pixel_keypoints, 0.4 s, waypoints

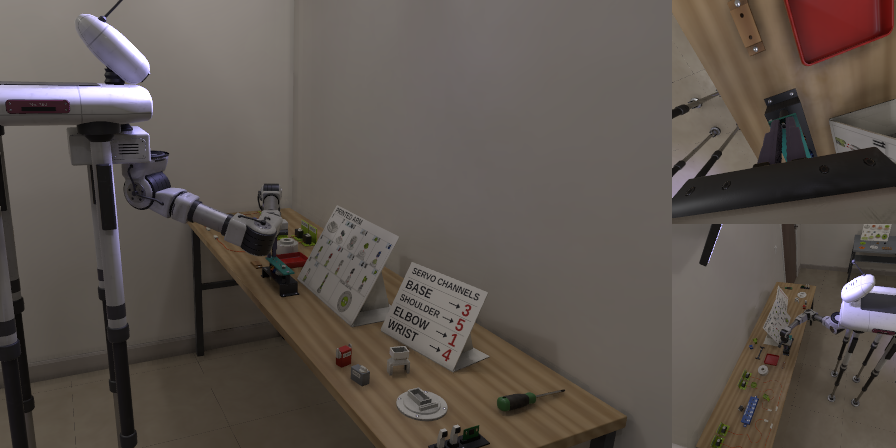R -232 107 2038, -3 96 27, 94 -6 33, 8. Base. Camera 741, 3 -96 -27

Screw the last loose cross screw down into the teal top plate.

R435495500429543499441542501 B500500500
